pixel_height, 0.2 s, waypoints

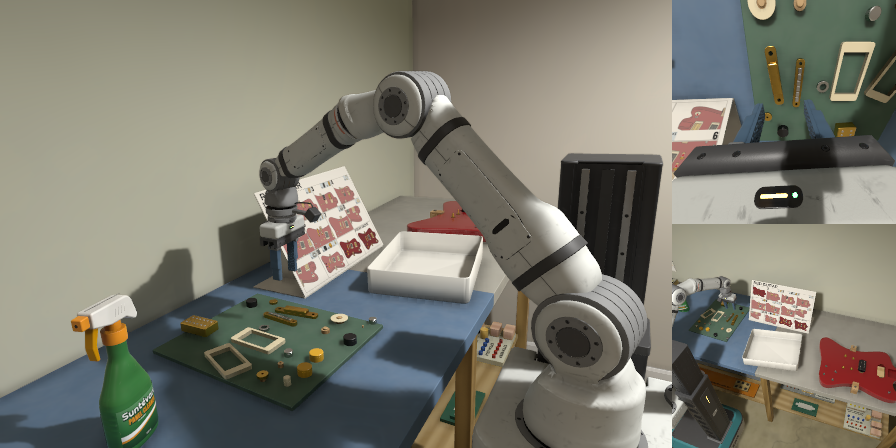R -137 374 987, -3 100 1, -47 0 -88, 51. Base. Camera 501, -1 26 96, 100 5 0

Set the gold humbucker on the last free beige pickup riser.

R280270127501500500500 B500500500
